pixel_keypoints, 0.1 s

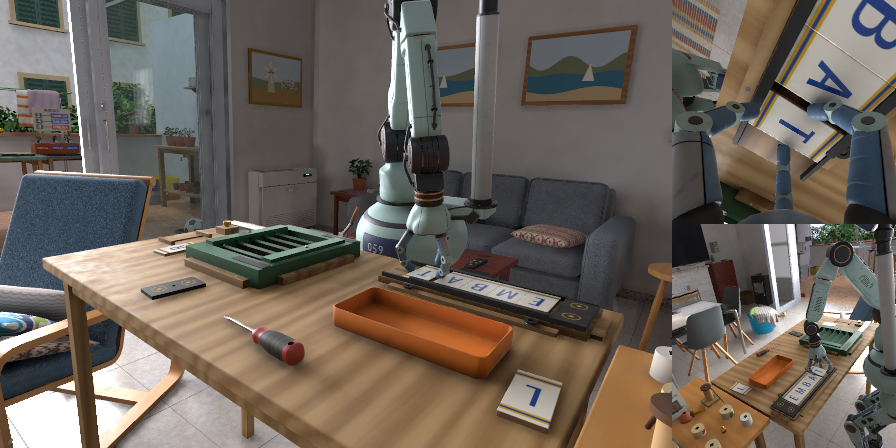R 207 96 948, 9 94 34, -64 32 -70, 62, tips 0 -39 142, 32 19 141, -35 20 142. Base. Camera 319, 3 -98 -21

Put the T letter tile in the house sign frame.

R592480497602546501582569494t500497503i509507506m497502504 B500500500
